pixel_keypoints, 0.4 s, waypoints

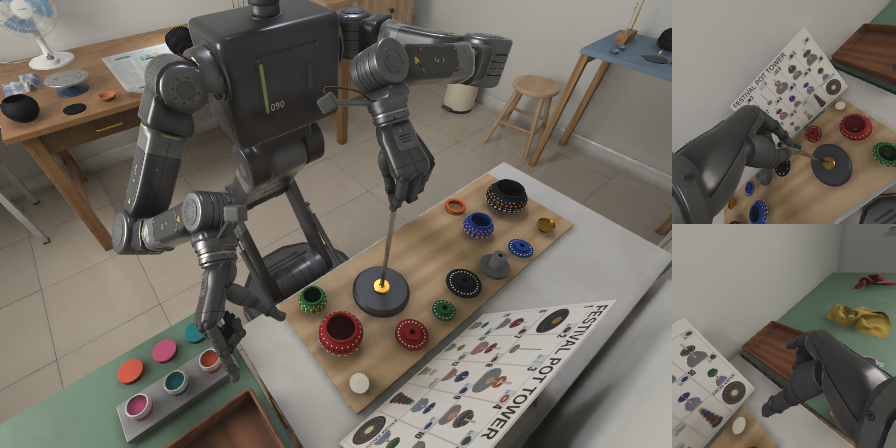R -123 185 543, 65 73 22, -51 63 -59, 68, tips 15 -9 124, 15 103 125, 6 44 74, -10 40 66, -21 39 59. L 103 -40 626, 0 69 73, -46 -64 61, 0, tips 10 -40 125, 20 -55 126, 7 -44 70, -10 -41 62, -21 -40 56. Base. Camera 1515, -1 -68 -73

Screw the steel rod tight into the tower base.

R364597500437644498403711503t500500500i500499500m500500500r500500500l500500500 L565379500553460501559470501t494499499i505500499m500500499r500500499l500500500 B500500500
